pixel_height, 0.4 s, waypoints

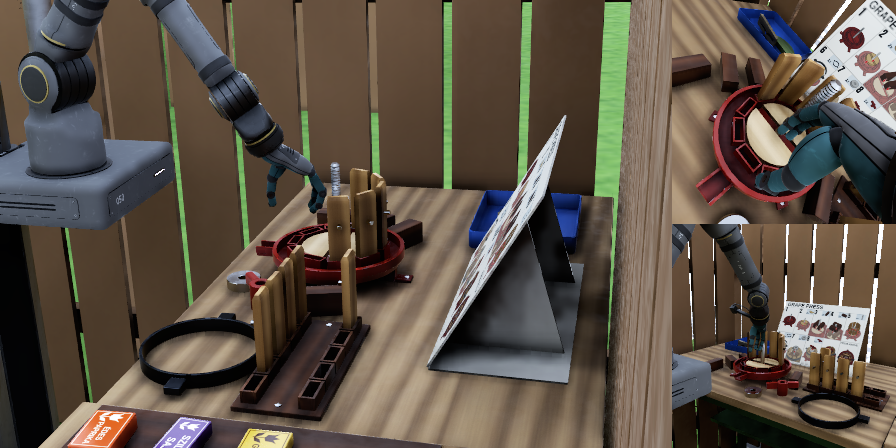R -95 535 1559, -14 97 18, 99 14 0, 54, tips 13 7 105, 20 72 105, 5 76 105. Base. Camera 670, -1 35 94, 100 4 0

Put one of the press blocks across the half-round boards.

R290203117486462490487t500507500i500495500m500493500 B500500500
